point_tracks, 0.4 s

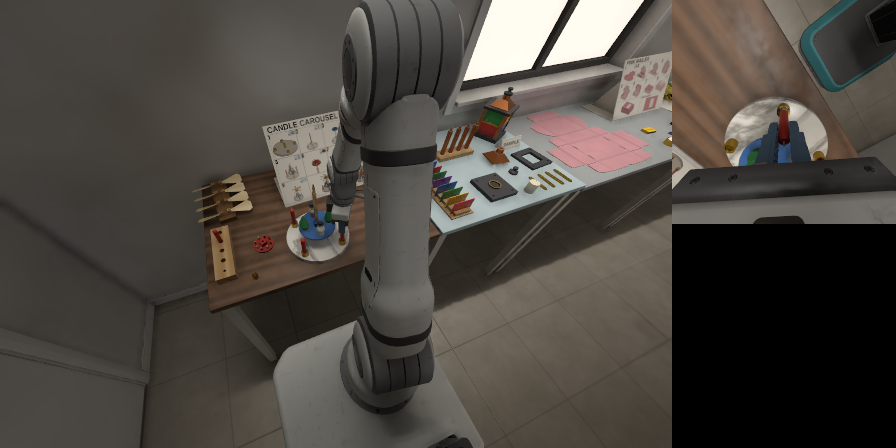R 20 8 788, 1 63 77, -17 76 -62, 13. Base. Camera 728, 0 -63 -78
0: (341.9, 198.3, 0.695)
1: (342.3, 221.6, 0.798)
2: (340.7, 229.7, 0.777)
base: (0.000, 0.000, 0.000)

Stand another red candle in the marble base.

0: (341.4, 201.4, 0.707)
1: (341.9, 224.5, 0.808)
2: (340.6, 231.4, 0.791)
